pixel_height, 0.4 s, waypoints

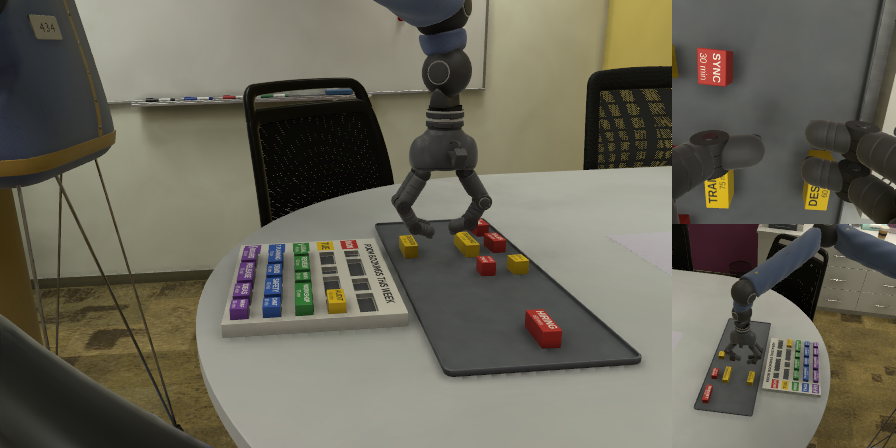R 168 298 906, -1 100 0, -100 -1 -8, 27, tips 0 -25 159, 15 24 160, -15 24 160. Base. Camera 359, -1 29 96, 100 3 0

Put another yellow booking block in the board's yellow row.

R464224055500501499501t500500500i500500500m500500500 B500500500
